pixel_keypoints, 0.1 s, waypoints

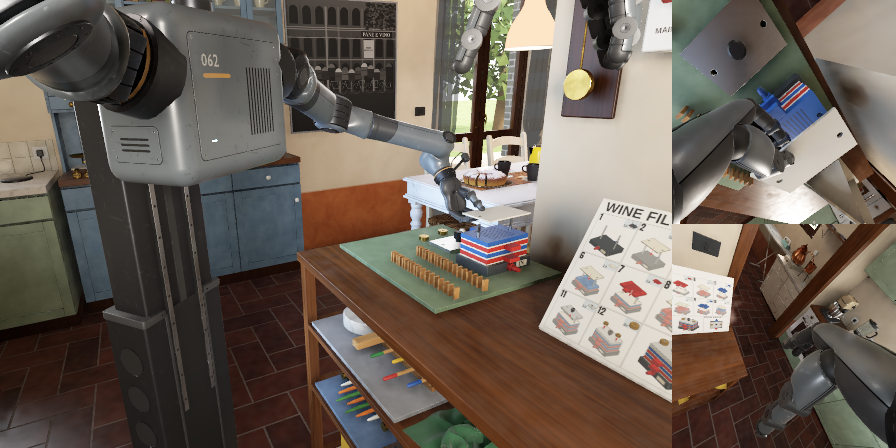R 172 -147 375, 3 95 30, 90 10 -42, 96, tips 17 -13 122, 29 106 123, 6 107 125, -18 107 121. L 404 -37 1209, 46 39 -80, -4 -89 -45, 0, tips 17 -39 123, 24 -53 124, 6 -53 124, -13 -52 120. Base. Camera 499, -3 -95 -30

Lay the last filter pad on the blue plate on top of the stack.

R712084499 L614465505643482504642492504t505468482i499519490m500510495r500503499 B500500499
